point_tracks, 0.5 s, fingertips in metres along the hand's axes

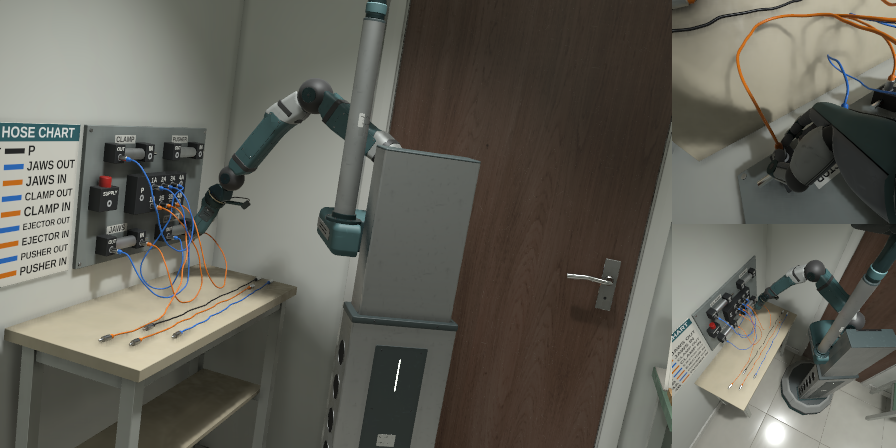R -438 25 2104, -45 33 83, -44 73 -53, 3, tips 21 33 107, 19 57 107, 6 45 63. Base. Camera 602, 15 -97 -18
0: (205.5, 218.0, 2.004)
1: (196.3, 228.4, 2.110)
2: (192.3, 233.7, 2.098)
3 thumb: (0.021, 0.033, 0.107)
4 index: (0.019, 0.057, 0.107)
5 middle: (0.006, 0.045, 0.063)
base: (0.000, 0.000, 0.000)

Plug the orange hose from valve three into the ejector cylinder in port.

0: (203.9, 217.8, 2.007)
1: (194.6, 228.3, 2.112)
2: (191.0, 233.0, 2.101)
3 thumb: (0.020, 0.051, 0.096)
4 index: (0.022, 0.041, 0.098)
5 middle: (0.006, 0.045, 0.062)
